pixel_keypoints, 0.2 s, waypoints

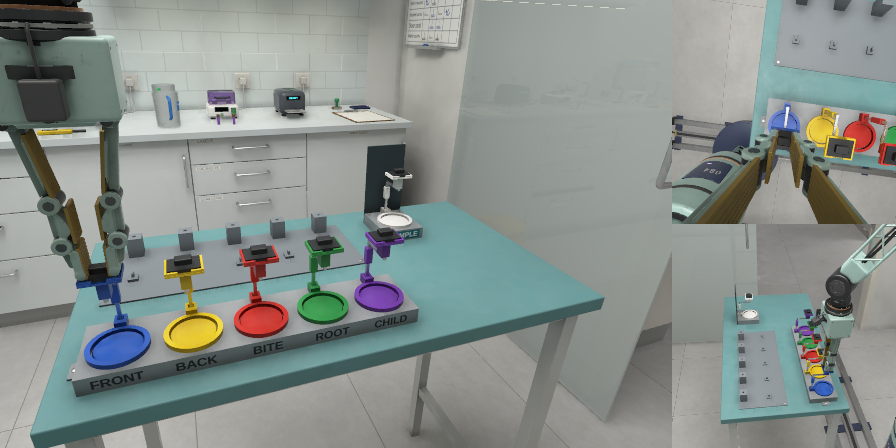R -287 37 501, -3 91 42, 94 -12 32, 21. Base. Camera 411, 2 -91 -41

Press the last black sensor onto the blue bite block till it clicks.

R239404504246551506277546501 B500500500
